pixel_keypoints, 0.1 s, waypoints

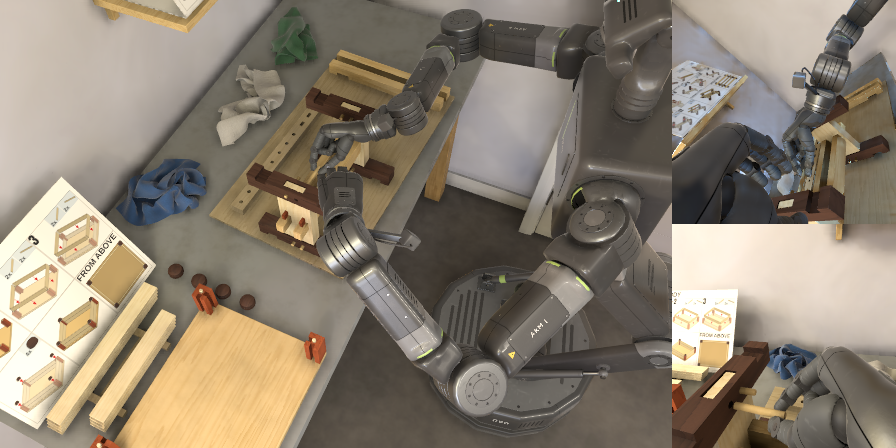R -37 -122 1295, -48 82 31, -84 -53 9, 0, tips 15 38 124, 16 57 125, 7 45 63, -10 43 56, -22 42 51. L 16 -40 1097, -10 15 98, -4 99 -15, 41, tips 15 -19 125, 21 -74 126, 5 -75 126, -13 -75 121, -27 -77 110. Base. Camera 1223, -3 -55 -83

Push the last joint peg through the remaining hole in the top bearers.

R509344500486419500478411500t501508497i501492497m500500501r500499501l501499500 L517447500507493500508441500t500500500i500499500m500500500l500501500 B500500500
